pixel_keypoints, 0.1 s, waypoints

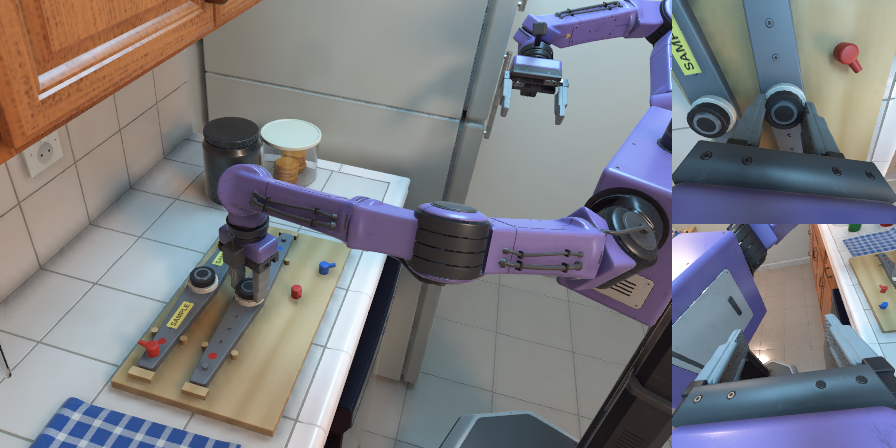R 383 -219 1057, -20 87 -45, -98 -17 11, 94. L -155 112 972, -8 80 60, 80 40 -43, 44. Camera 742, 8 -80 -60

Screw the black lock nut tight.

R696264500 L412513500412609491413576509
